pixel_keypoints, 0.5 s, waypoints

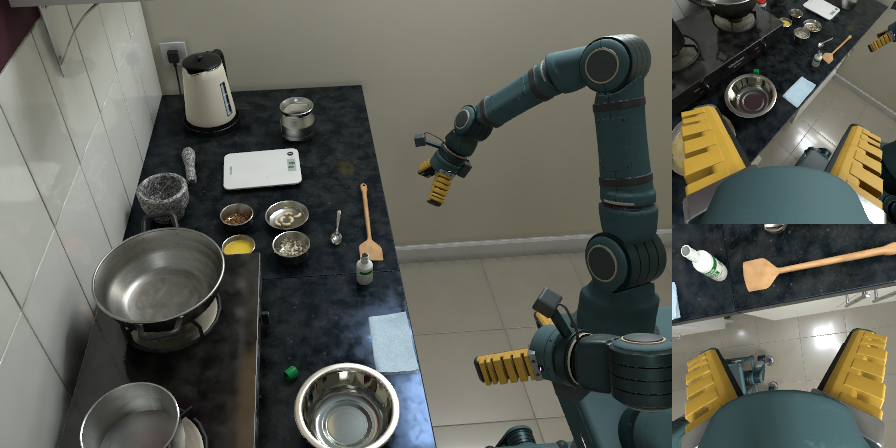R 221 -84 1464, -46 73 51, -6 -60 80, 87. L 237 164 831, -52 1 86, 78 -41 48, 87. Camera 1073, -2 -74 -67

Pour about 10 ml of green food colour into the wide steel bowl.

R605449494575521505572471501 L746700500696647501644708499
